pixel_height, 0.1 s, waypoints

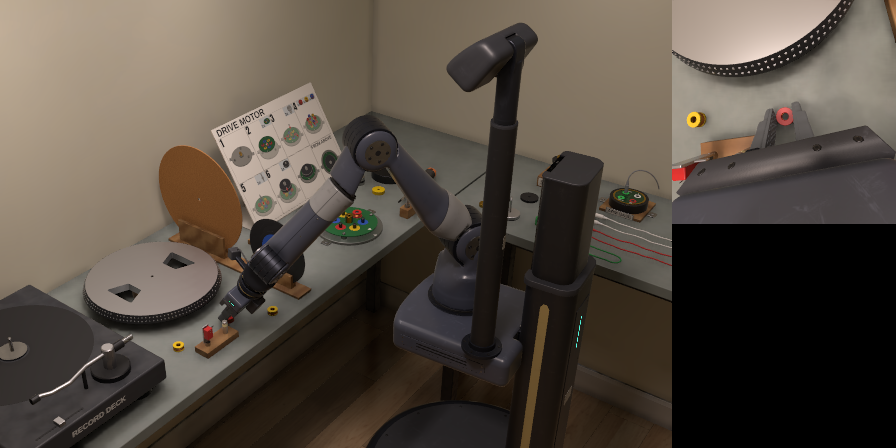R -253 1241 1667, -48 82 30, 53 -1 85, 24. Base. Camera 1261, 0 51 86, 100 0 0

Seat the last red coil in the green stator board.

R229286080500501500492 B499500500
